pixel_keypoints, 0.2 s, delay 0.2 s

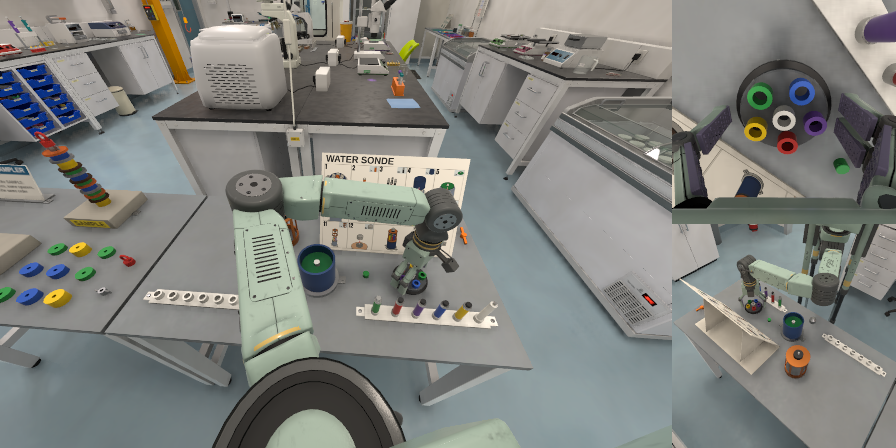R 213 145 634, 0 71 71, -76 46 -46, 106. Base. Camera 582, 0 -71 -71

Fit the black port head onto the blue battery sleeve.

R585535499582562486565588516 B500500500
